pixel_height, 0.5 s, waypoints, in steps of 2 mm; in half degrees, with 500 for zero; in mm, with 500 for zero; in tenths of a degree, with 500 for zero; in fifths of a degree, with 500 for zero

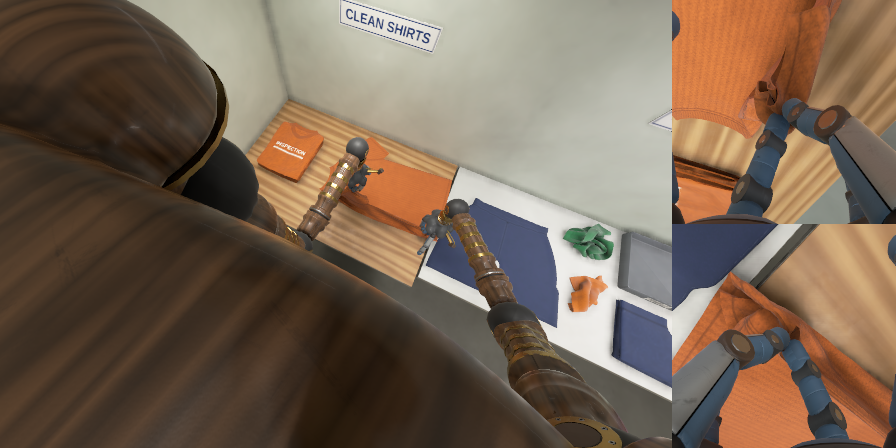R 451 1057 332, 0 100 0, -89 0 45, 0, tips 0 -6 179, 115 0 177, 0 11 181, -120 0 176. L 75 953 525, 0 100 1, 68 1 -73, 0, tips 0 11 182, 115 0 177, 0 -6 182, -115 0 177. Base. Head 38 70. Camera 1937, 0 94 33, 100 0 0

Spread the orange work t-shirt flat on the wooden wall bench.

R426234438500499500500t500527482i500500500m500460468r500500500 L349190492499500500500t500468479i501500500m500543470r500500500 B500500500
